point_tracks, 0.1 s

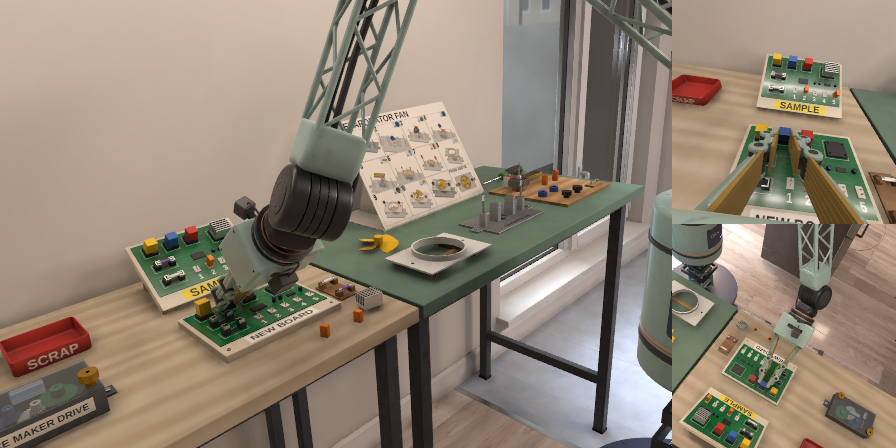R -186 124 940, -45 44 77, 76 -27 60, 20. Base. Camera 446, -8 -95 -31
0: (252.1, 267.7, 0.847)
1: (219.1, 297.6, 0.928)
2: (239.2, 289.7, 0.952)
base: (0.000, 0.000, 0.000)

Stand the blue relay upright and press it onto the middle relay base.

0: (251.7, 274.8, 0.855)
1: (225.3, 304.5, 0.940)
2: (235.2, 300.5, 0.952)
